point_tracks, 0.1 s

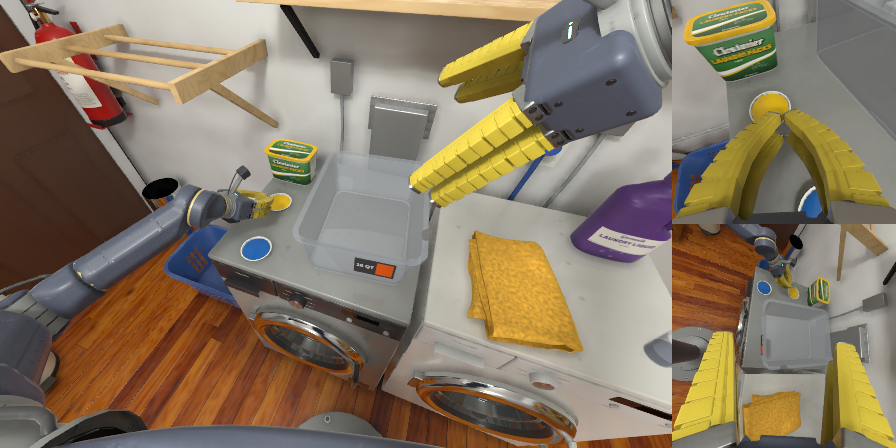R 110 -96 288, -47 12 87, 33 -89 30, 110. L -211 -66 805, 45 -11 89, 83 42 -37, 2. Camera 634, 0 -67 -74
0: (573.9, 66.2, 0.184)
1: (421.6, 186.4, 0.269)
2: (447.5, 91.7, 0.308)
10: (235.6, 203.3, 0.699)
11: (269.0, 202.9, 0.801)
12: (263.7, 200.1, 0.809)

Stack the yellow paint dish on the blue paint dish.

0: (574.0, 66.2, 0.183)
1: (421.6, 186.5, 0.269)
2: (447.5, 91.8, 0.308)
10: (240.0, 195.3, 0.723)
11: (276.0, 197.7, 0.820)
12: (261.1, 190.7, 0.841)
